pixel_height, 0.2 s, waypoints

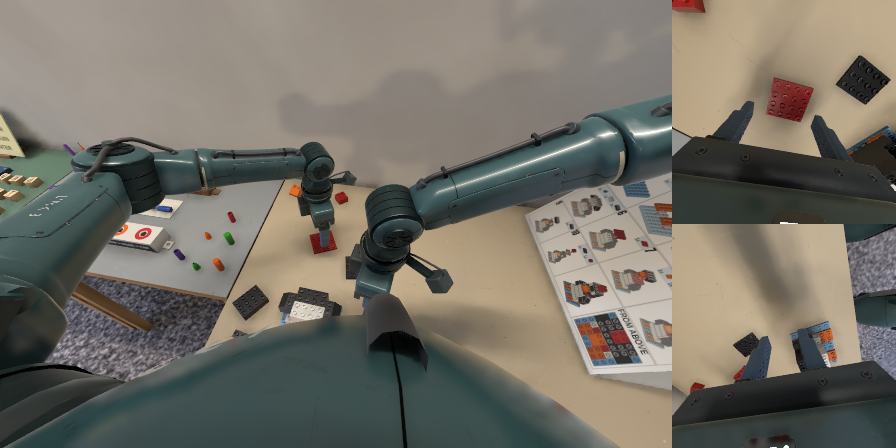R 67 433 201, -1 100 0, -35 0 -94, 39. L -42 507 410, -1 100 -1, 30 0 -95, 81. Base. Head 10 50. Camera 561, 0 77 64, 100 0 0

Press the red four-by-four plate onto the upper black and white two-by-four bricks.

R405284141500513499500 L321230049500501500500 B500500500
